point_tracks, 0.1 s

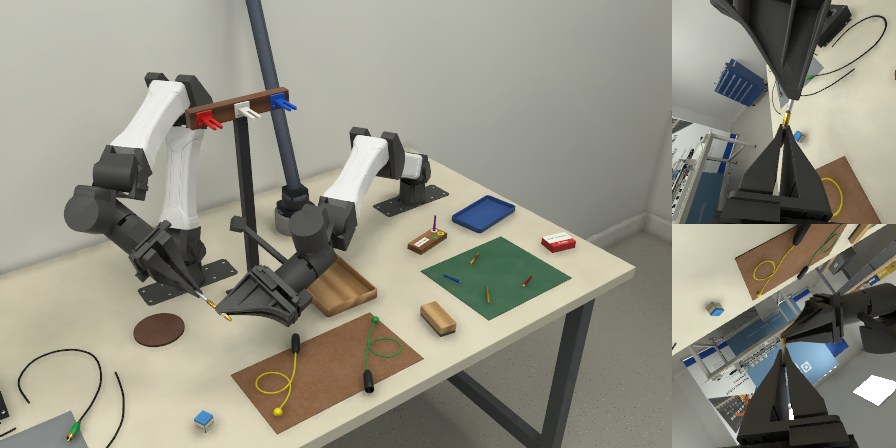R -228 108 1099, 79 57 -22, 61 -70 36, 4. L -182 133 1089, -68 62 -39, -9 45 89, 6. Camera 824, -1 -86 -51
0: (140.7, 246.9, 1.126)
1: (189.2, 295.5, 1.095)
2: (199.5, 284.5, 1.103)
10: (275.1, 258.2, 1.136)
11: (222.1, 308.8, 1.101)
12: (221.2, 303.3, 1.078)

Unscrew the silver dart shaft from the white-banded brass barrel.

0: (140.5, 247.1, 1.127)
1: (189.6, 293.4, 1.092)
2: (198.1, 286.9, 1.107)
10: (274.8, 258.1, 1.136)
11: (221.7, 308.1, 1.099)
12: (221.0, 303.8, 1.081)
